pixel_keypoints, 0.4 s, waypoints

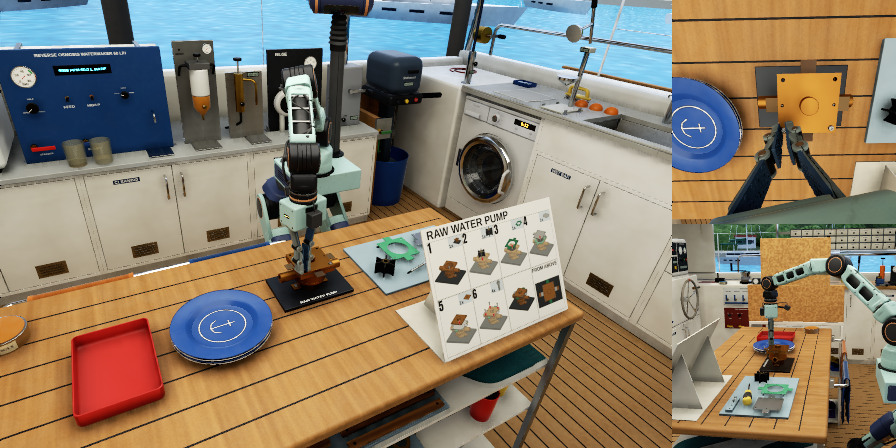R -83 100 1079, -5 87 50, 74 -31 60, 8. Base. Camera 745, 5 -86 -50

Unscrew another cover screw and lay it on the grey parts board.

R466495500466561499465554499 B500500500
